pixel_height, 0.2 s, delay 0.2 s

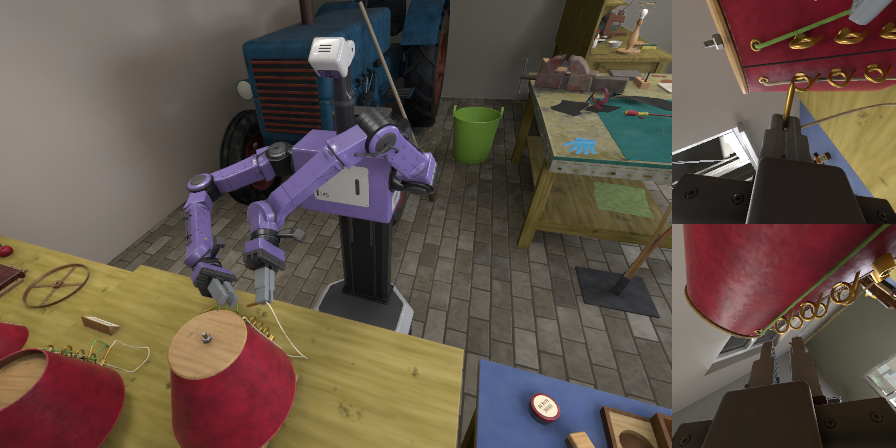R -302 592 511, 59 -9 -80, 58 74 35, 17. L -198 548 471, 6 37 -93, 38 85 37, 5. Base. Camera 787, -5 61 79, 100 8 0

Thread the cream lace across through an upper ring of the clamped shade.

R226298195 L253305227490510485495 B500500500
